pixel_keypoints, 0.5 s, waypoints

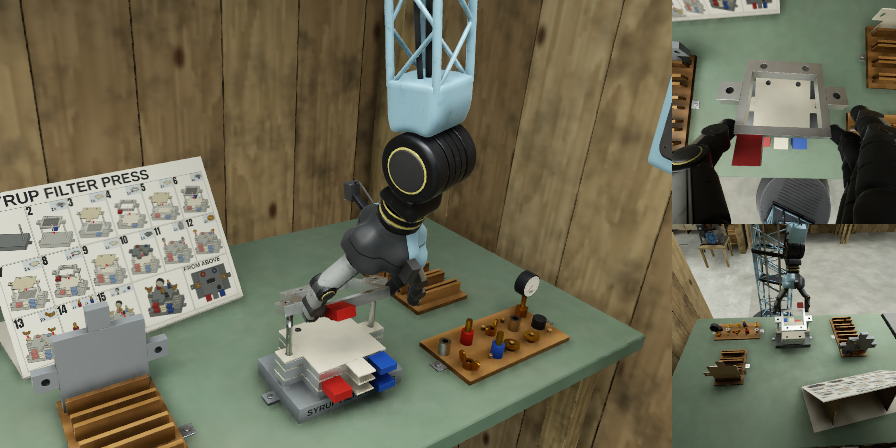R 30 107 855, -28 65 71, 84 -19 51, 120, tips 0 -74 176, 30 95 177, 0 69 178, -30 95 176. Base. Camera 1481, 6 -91 -40

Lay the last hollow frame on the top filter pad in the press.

R546565513485654517552620507t500531501i500500500m500451496r500500500 B500500500
